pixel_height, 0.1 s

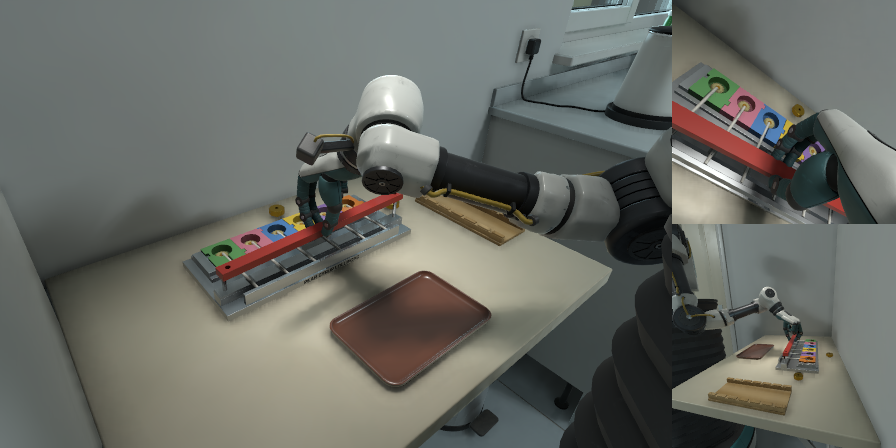R -16 351 560, -3 100 -1, -62 -1 78, 14, tips 15 32 124, 24 61 125, 6 62 124, -10 43 56, -22 41 51. Base. Camera 425, 1 53 85, 100 -2 0

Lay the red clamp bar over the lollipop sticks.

R320226068499499500486t504524492i498489496m499490496r500500500l500500500 B500500500
